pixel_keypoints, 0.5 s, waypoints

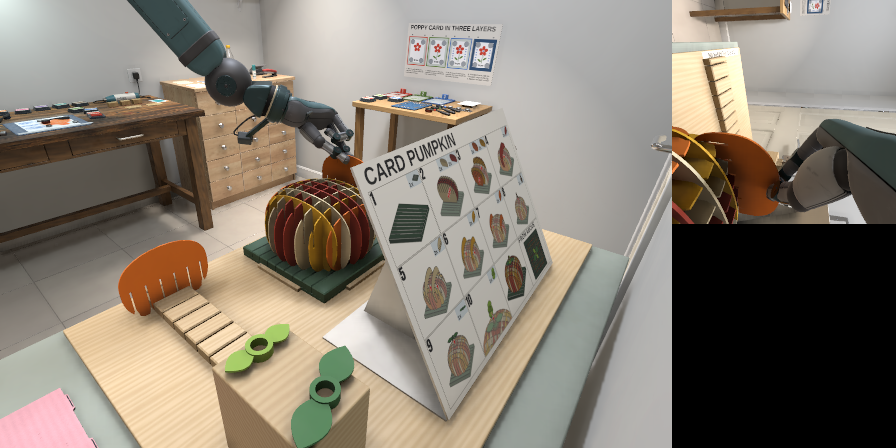R 19 -127 699, 63 77 -4, 65 -50 57, 0, tips 15 40 125, 16 53 126, 7 44 66. Base. Camera 1246, 1 -88 -47

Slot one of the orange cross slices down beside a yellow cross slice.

R469344519505420519511414519t501507498i501494498m500500500 B500500500
